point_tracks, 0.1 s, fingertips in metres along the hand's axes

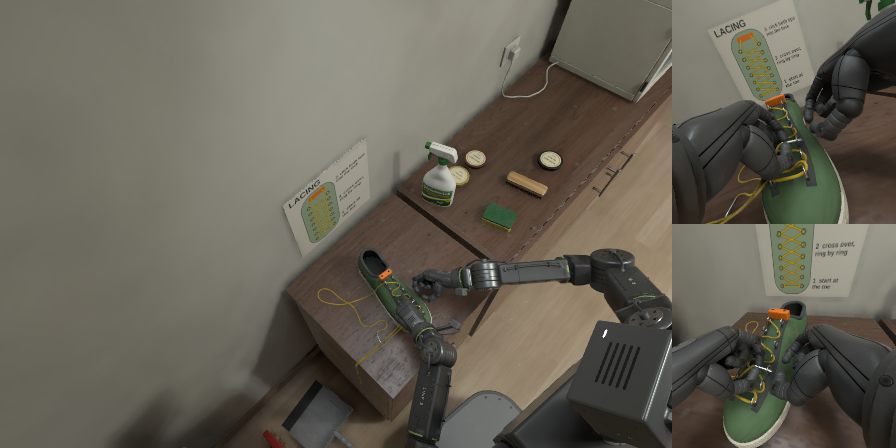R 236 203 1260, -48 74 46, -62 -66 42, 5, tips 15 27 91, 15 52 92, 5 36 62, -8 34 55, -18 32 50. L 208 228 1265, 8 -8 99, 71 71 0, 0, tips 15 -32 90, 17 -44 91, 6 -38 54, -9 -35 49, -18 -35 44. Base. Camera 1295, -10 -50 -86
0: (443.2, 264.7, 1.204)
1: (421.1, 297.4, 1.254)
2: (415.1, 291.0, 1.265)
3 thumb: (0.015, 0.027, 0.091)
4 index: (0.015, 0.052, 0.092)
5 middle: (0.005, 0.036, 0.062)
6 ring: (-0.008, 0.034, 0.055)
7 little: (-0.018, 0.032, 0.050)
10: (411.5, 314.9, 1.146)
11: (410.1, 305.2, 1.265)
12: (405.2, 300.2, 1.265)
13 thumb: (0.015, -0.032, 0.090)
14 index: (0.017, -0.044, 0.091)
15 middle: (0.006, -0.038, 0.054)
16 ring: (-0.009, -0.035, 0.049)
17 little: (-0.018, -0.035, 0.044)
base: (0.000, 0.000, 0.000)

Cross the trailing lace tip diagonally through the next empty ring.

0: (443.4, 265.2, 1.204)
1: (420.9, 297.5, 1.255)
2: (414.8, 291.0, 1.266)
6 ring: (-0.008, 0.034, 0.056)
10: (411.2, 315.8, 1.148)
11: (410.6, 304.2, 1.267)
12: (405.8, 299.3, 1.266)
13 thumb: (0.015, -0.036, 0.088)
14 index: (0.017, -0.041, 0.089)
16 ring: (-0.009, -0.035, 0.048)
